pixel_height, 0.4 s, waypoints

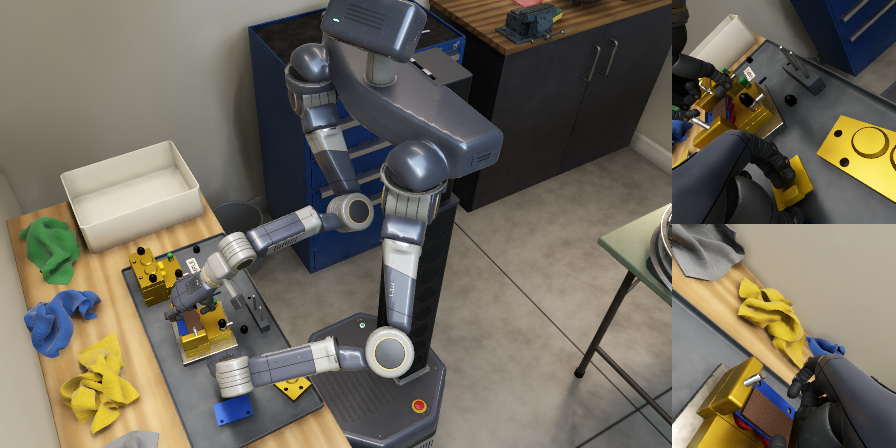R -344 1187 876, -15 98 14, -91 -8 -41, 25, tips 16 19 107, 16 75 108, 6 43 71, -10 40 62, -22 39 57. L -224 1247 737, 0 100 0, 39 0 -92, 26, tips 15 -26 124, 24 -67 125, 6 -67 125, -10 -40 66, -21 -39 60. Base. Camera 1272, 0 71 71, 100 0 0

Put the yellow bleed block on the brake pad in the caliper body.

R190316084t500500500i500500500m500500503r500500504l501500503 L237381025500500500490t500494500i500505500m500504500r500500500l500500500 B500500500
